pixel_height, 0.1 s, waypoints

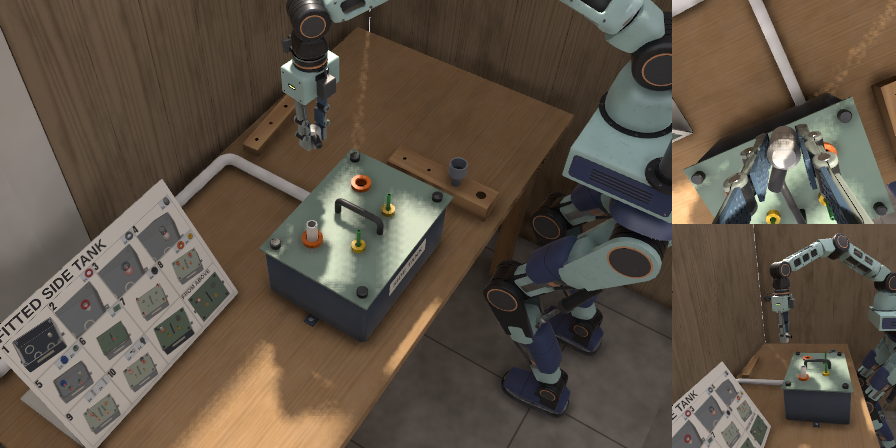R -54 1053 1082, 0 100 0, 69 0 72, 30. Base. Camera 1324, -1 78 63, 100 1 0

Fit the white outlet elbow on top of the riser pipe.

R311141293500527500470 B500500500
